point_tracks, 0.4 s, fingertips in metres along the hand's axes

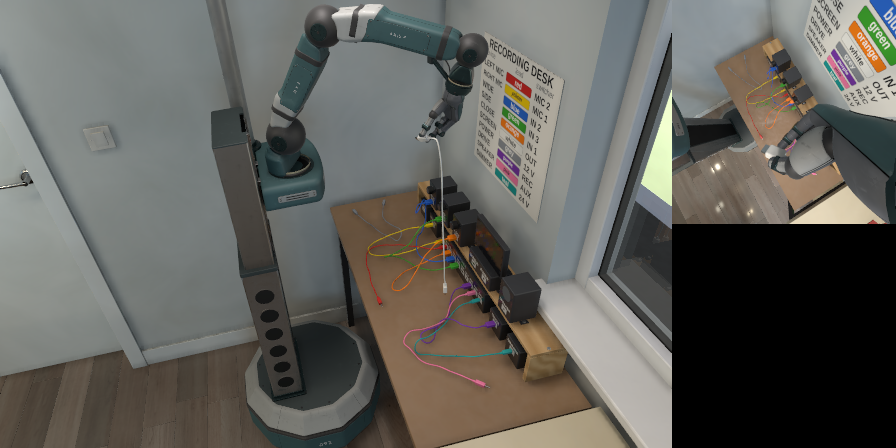R 235 -231 1304, -65 72 24, 58 26 78, 6, tips 16 33 124, 15 63 126, 7 45 63. Base. Camera 1219, -9 -79 -60
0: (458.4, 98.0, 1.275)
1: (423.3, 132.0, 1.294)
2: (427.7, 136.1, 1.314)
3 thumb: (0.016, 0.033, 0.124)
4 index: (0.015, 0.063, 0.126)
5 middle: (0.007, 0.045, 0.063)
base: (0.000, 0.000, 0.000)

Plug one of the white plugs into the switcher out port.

0: (458.4, 97.9, 1.275)
1: (423.8, 132.4, 1.296)
2: (427.2, 135.5, 1.312)
3 thumb: (0.018, 0.041, 0.122)
4 index: (0.016, 0.055, 0.123)
